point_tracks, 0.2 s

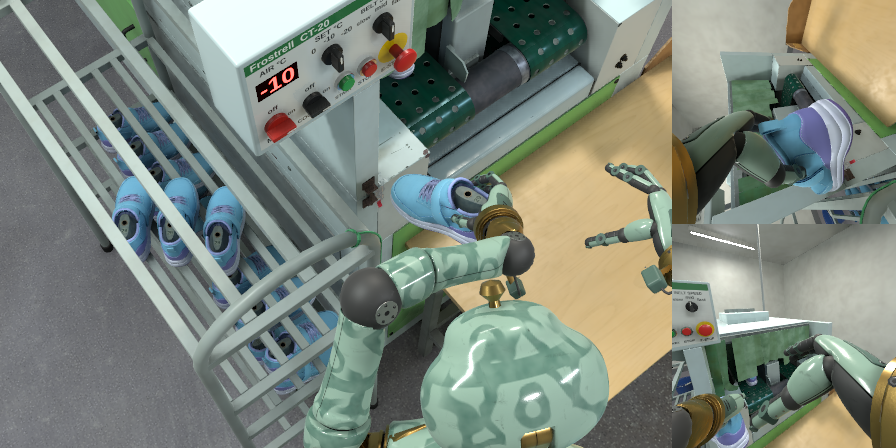R 339 -23 1087, -67 -12 73, 33 -93 14, 81, tips 13 -10 103, 18 89 104, 3 90 105. L 194 -28 1281, -53 -1 85, -57 75 -35, 45, tips 14 -15 104, 19 -73 105, 3 -72 105. Camera 1623, -4 -45 -89
0: (695.3, 215.9, 0.999)
1: (591.4, 242.1, 1.080)
2: (613.8, 168.2, 1.094)
3: (0.013, -0.010, 0.103)
4: (0.018, 0.089, 0.104)
5: (0.003, 0.090, 0.105)
10: (522.7, 203.8, 1.179)
11: (453.6, 220.6, 1.269)
12: (476.0, 188.3, 1.292)
13: (0.014, -0.015, 0.104)
14: (0.019, -0.073, 0.105)
15: (0.003, -0.072, 0.105)

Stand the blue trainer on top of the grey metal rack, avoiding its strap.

0: (695.5, 216.1, 0.999)
1: (591.6, 242.2, 1.080)
2: (614.1, 168.3, 1.094)
10: (506.1, 189.2, 1.144)
11: (437.4, 209.0, 1.233)
12: (452.2, 181.6, 1.251)
13: (0.015, -0.049, 0.092)
14: (0.017, -0.049, 0.102)
15: (0.003, -0.058, 0.102)
